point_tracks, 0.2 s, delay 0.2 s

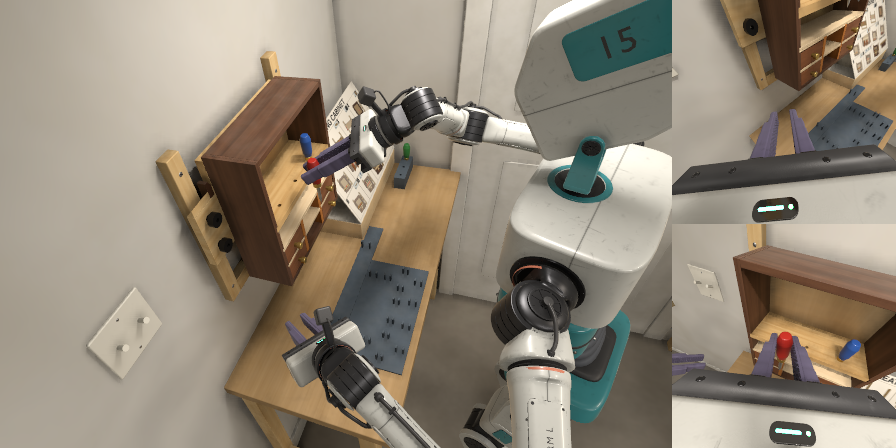R -54 -107 887, -81 39 45, 5 -70 71, 25. L -75 199 851, -39 -10 92, 84 -44 31, 22. Base. Camera 1040, -11 -70 -70
0: (357.0, 144.1, 0.833)
1: (307.7, 178.1, 0.871)
2: (309.8, 164.6, 0.903)
10: (318.8, 345.3, 0.741)
11: (306.6, 318.0, 0.858)
12: (288.1, 328.8, 0.845)
base: (0.000, 0.000, 0.000)

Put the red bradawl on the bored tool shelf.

0: (340.2, 144.7, 0.802)
1: (289.8, 176.4, 0.843)
2: (290.6, 170.1, 0.858)
10: (318.7, 345.4, 0.741)
11: (306.6, 318.0, 0.858)
12: (288.1, 328.8, 0.845)
